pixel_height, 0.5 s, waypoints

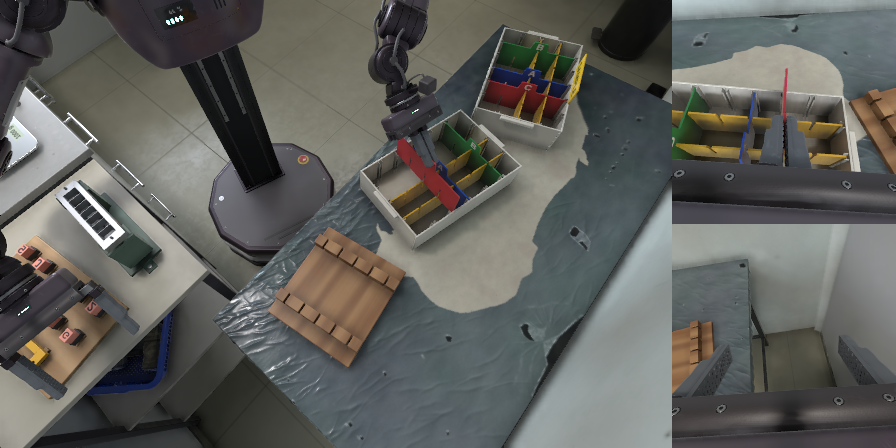R -370 536 47, 55 63 -55, -71 1 -70, 110. L 162 666 447, 43 63 -64, -83 0 -56, 2. Base. Camera 825, -5 91 41, 100 5 0

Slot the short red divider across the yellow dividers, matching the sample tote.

R094356289500500500500 L428163142500500500498 B500500500
